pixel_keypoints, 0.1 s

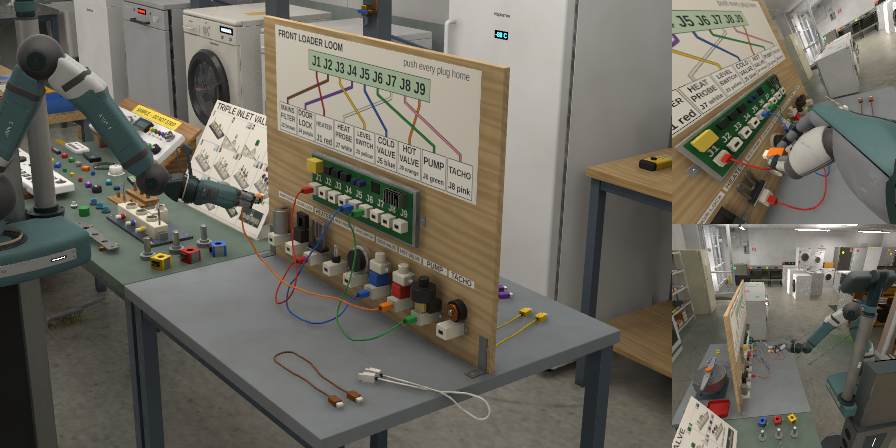R -192 -59 2373, 68 11 72, 67 29 -68, 4, tips 18 34 124, 16 61 125, 7 45 63. Base. Camera 995, -1 -94 -33

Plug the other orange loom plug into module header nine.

R380450498418459497422463499t500516495i503484495m500500500 B500500500
